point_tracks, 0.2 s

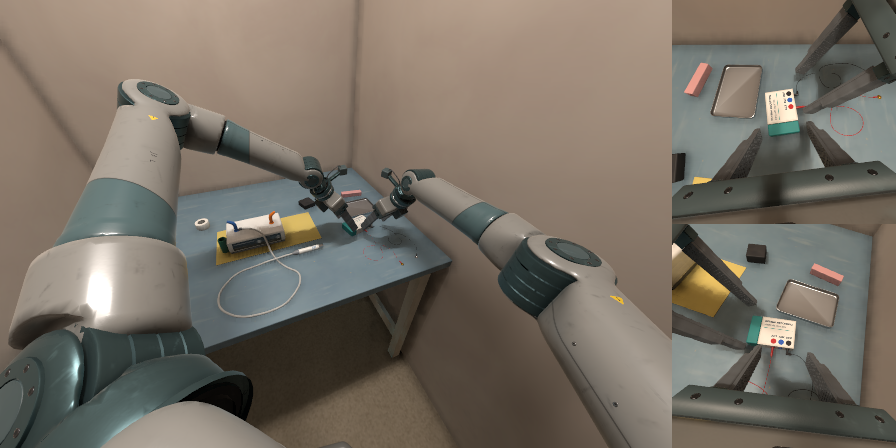R 139 -9 818, -30 39 87, 83 -34 44, 82. L 37 -12 817, 43 51 75, 55 51 -66, 83. Camera 551, 0 -79 -61
0: (390.1, 205.6, 0.713)
1: (362.3, 225.4, 0.796)
2: (383.5, 216.1, 0.840)
10: (330.6, 200.7, 0.727)
11: (353.8, 227.1, 0.783)
12: (337.4, 213.1, 0.851)

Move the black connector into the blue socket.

0: (389.3, 208.7, 0.728)
1: (362.8, 227.9, 0.811)
2: (383.0, 218.9, 0.854)
10: (333.9, 206.4, 0.749)
11: (356.0, 231.5, 0.805)
12: (340.2, 217.7, 0.872)
